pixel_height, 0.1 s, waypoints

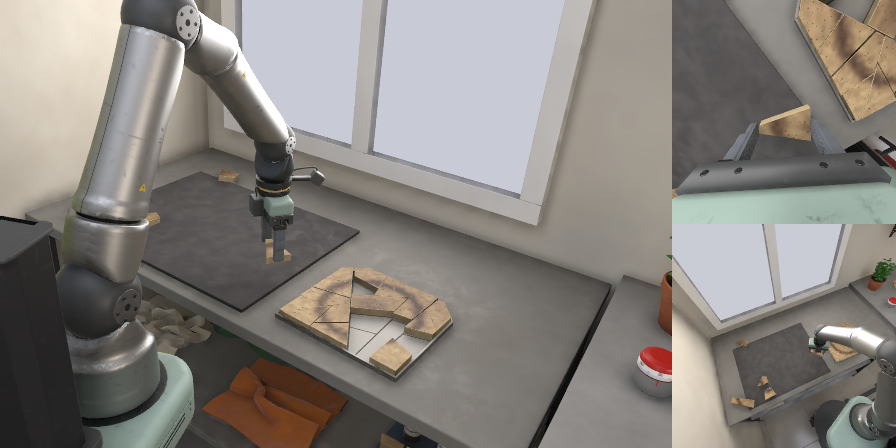R -91 607 1055, -1 100 0, 38 0 -92, 73. Base. Camera 685, 3 46 89, 100 -6 0

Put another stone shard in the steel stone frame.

R276247078500484500490 B500500500
